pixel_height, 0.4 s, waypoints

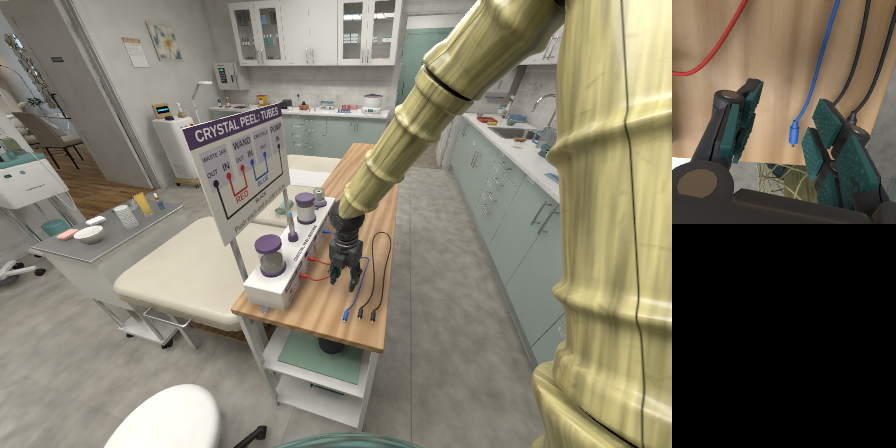R 27 527 464, 0 100 1, 89 1 -46, 49. Base. Camera 623, 0 57 82, 100 0 0

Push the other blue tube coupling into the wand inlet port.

R346297068498479499500 B500500500
